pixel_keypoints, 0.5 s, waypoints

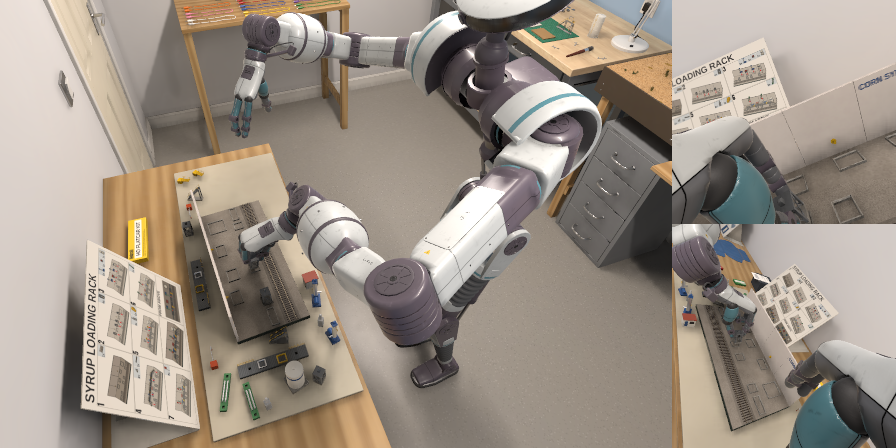R -244 -318 1374, 0 68 73, -44 66 -61, 119, tips 21 -14 152, 30 130 154, 6 130 155. L -232 95 1272, -25 60 76, 86 -22 46, 6, tips 22 -38 153, 24 -74 156, 9 -55 81. Base. Camera 1958, -1 -68 -74

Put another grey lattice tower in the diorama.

R414289500431326500406361501t500500500i500500500 L422514505420550503415553506t501492498i501508498m500500500 B500500500
